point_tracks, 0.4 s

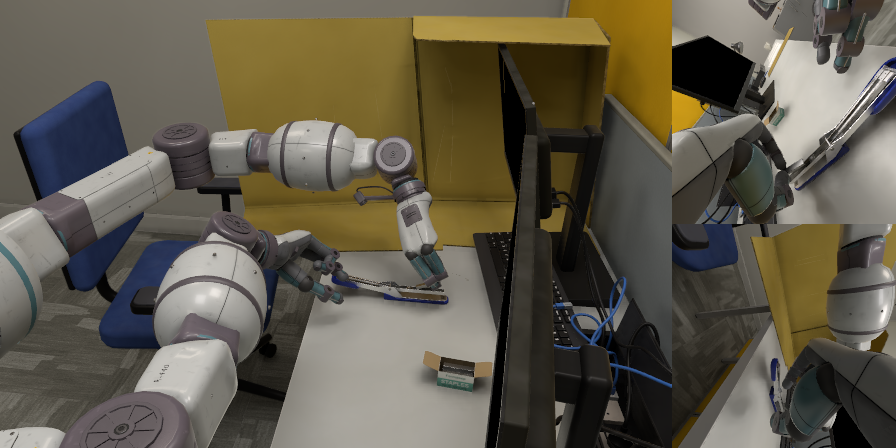R 1 111 1103, 77 58 25, 16 -56 82, 25, tips 21 27 153, 22 90 155, 9 54 93. L 197 112 1147, 47 82 33, 5 -39 92, 0, tips 24 -45 133, 27 -69 135, 8 -54 85. Camera 671, 1 -89 -46
0: (284.2, 245.7, 1.073)
1: (333.8, 290.9, 1.085)
2: (337.6, 275.4, 1.121)
3: (0.021, 0.027, 0.153)
4: (0.022, 0.090, 0.155)
5: (0.009, 0.054, 0.093)
10: (410.8, 230.5, 1.108)
11: (436.8, 279.0, 1.156)
12: (438.0, 284.0, 1.138)
13: (0.024, -0.045, 0.133)
14: (0.027, -0.069, 0.135)
15: (0.008, -0.054, 0.085)

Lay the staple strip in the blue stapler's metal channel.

0: (284.2, 245.7, 1.073)
1: (333.7, 290.9, 1.085)
2: (337.6, 275.4, 1.121)
3: (0.022, 0.026, 0.153)
10: (410.6, 232.4, 1.112)
11: (436.4, 280.6, 1.161)
12: (437.5, 285.7, 1.142)
13: (0.024, -0.047, 0.132)
14: (0.028, -0.067, 0.134)
15: (0.008, -0.055, 0.084)
